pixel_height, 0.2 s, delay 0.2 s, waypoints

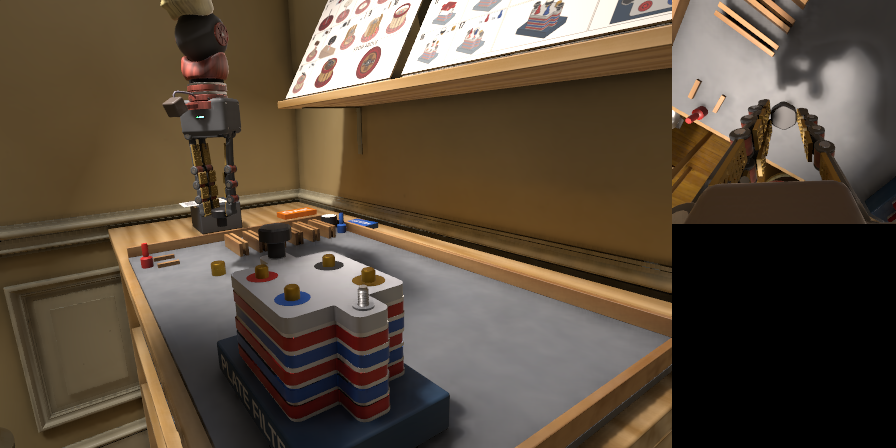R -214 120 720, 0 100 0, 94 0 -35, 32. Camera 252, -1 23 97, 100 4 0

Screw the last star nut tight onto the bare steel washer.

R229189168499460500492
